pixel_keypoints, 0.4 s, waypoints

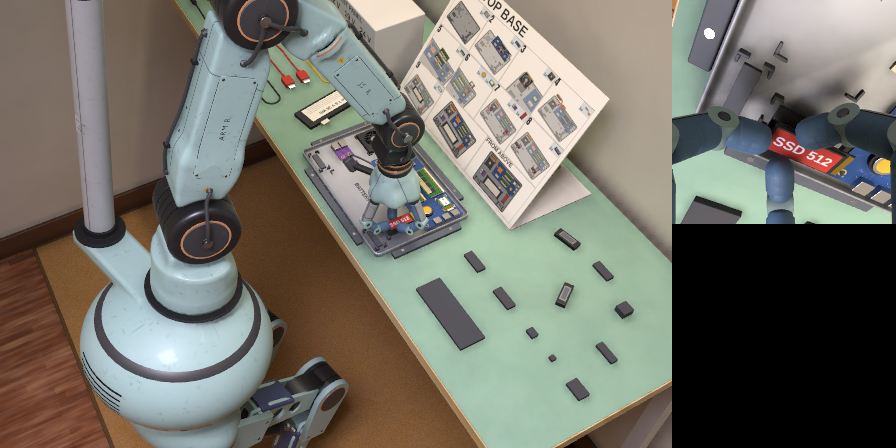R 105 4 1505, 3 67 74, 88 -37 30, 18, tips 0 -17 131, 16 7 132, -16 6 132. Base. Camera 1199, 0 -63 -78

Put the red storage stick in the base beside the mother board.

R556438507550509508561503505t500501499i494498497m508498496 B500500500
